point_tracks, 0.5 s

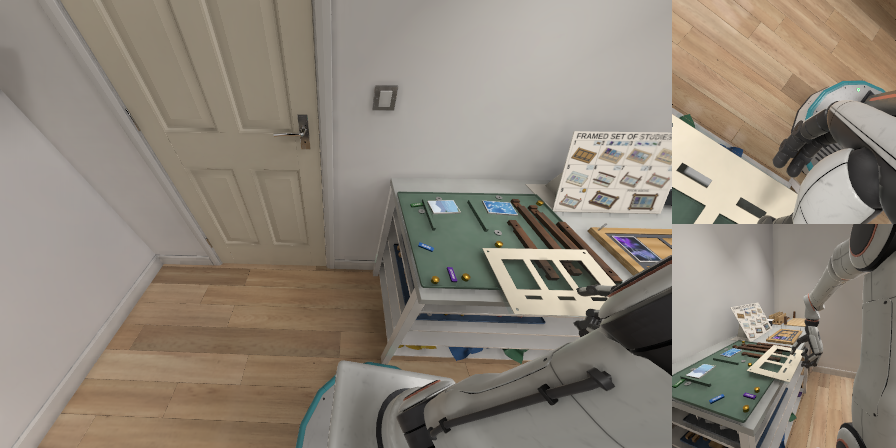R 632 215 562, 3 9 100, -4 100 -9, 60, tips 21 26 177, 34 107 178, 9 107 178, -14 57 94, -31 56 84. Base. Camera 609, 0 -71 -71
0: (653.2, 326.2, 0.443)
1: (586.0, 292.2, 0.566)
2: (587.9, 325.0, 0.559)
3: (0.021, 0.026, 0.177)
4: (0.034, 0.107, 0.178)
5: (0.009, 0.107, 0.178)
6: (-0.014, 0.057, 0.094)
7: (-0.031, 0.056, 0.084)
base: (0.000, 0.000, 0.000)

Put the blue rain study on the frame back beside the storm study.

0: (676.1, 333.2, 0.412)
1: (601.2, 291.9, 0.533)
2: (600.1, 325.5, 0.532)
5: (0.009, 0.108, 0.178)
7: (-0.030, 0.056, 0.084)
